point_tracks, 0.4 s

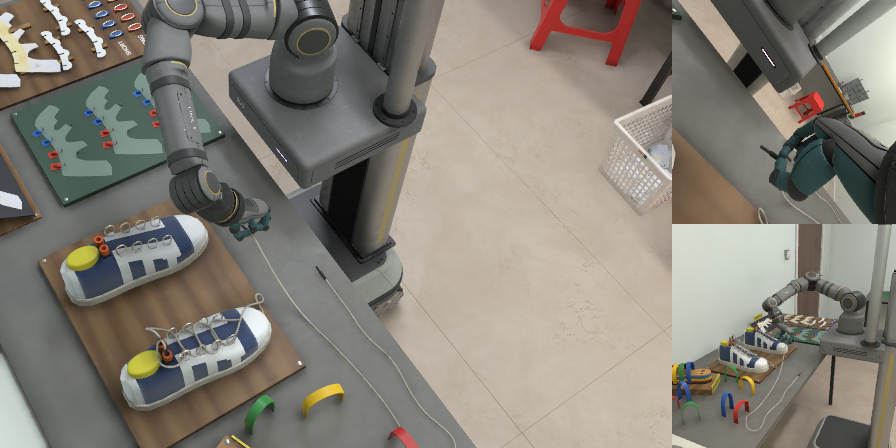R -152 21 1410, -6 66 75, 82 -39 41, 0, tips 15 31 90, 16 45 91, 6 37 54. Base. Camera 2103, 9 -55 -83
0: (249.4, 188.7, 1.320)
1: (246.0, 236.9, 1.406)
2: (255.6, 232.5, 1.414)
3: (0.015, 0.031, 0.090)
4: (0.016, 0.045, 0.091)
5: (0.006, 0.037, 0.054)
base: (0.000, 0.000, 0.000)

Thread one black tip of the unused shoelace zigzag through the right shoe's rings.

0: (196.4, 162.9, 1.337)
1: (185.3, 216.9, 1.408)
2: (195.0, 213.9, 1.419)
3: (0.015, 0.034, 0.088)
4: (0.017, 0.042, 0.090)
